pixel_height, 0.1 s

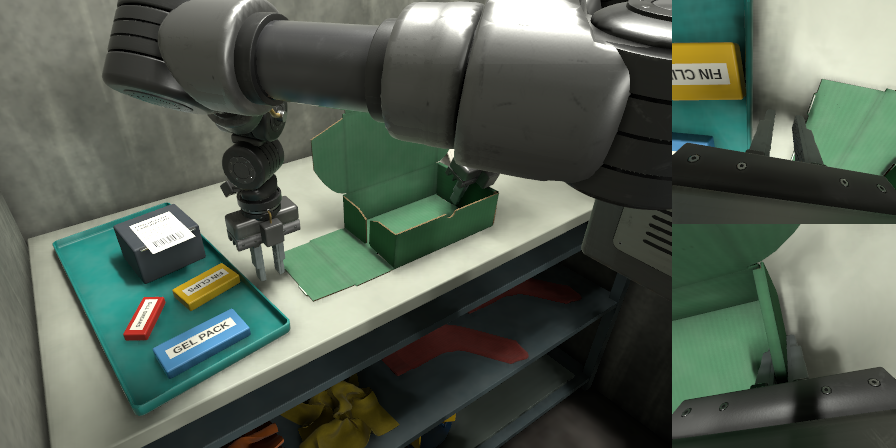R 240 497 871, -20 92 34, 85 -1 52, 9. L -137 499 647, 0 100 0, 85 0 53, 24. Base. Camera 523, -2 54 84, 100 4 0

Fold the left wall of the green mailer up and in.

R459199015499501504492 L271272013500500500500 B500500500
